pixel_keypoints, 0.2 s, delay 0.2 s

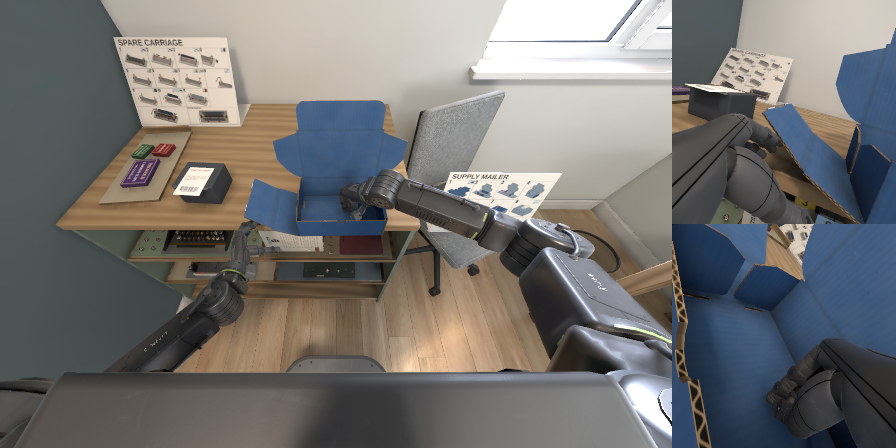R 33 -46 679, -6 51 86, -62 -69 37, 0, tips 11 35 100, 19 39 105, 2 39 104, -11 42 102, -23 44 92. L -185 30 595, 56 -27 79, 63 75 -19, 81, tips 12 8 104, 17 -86 105, 4 -87 105, -11 -87 102, -23 -84 88. Base. Head 0 54. Camera 1339, 0 -58 -81

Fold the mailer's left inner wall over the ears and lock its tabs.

R514438507513482503507473508t499501500i501503501m498504503r500500500l500500500 L408529457452529497436488467t500483503i500506501m500506500r500503500l500501500 B500500500 E500499
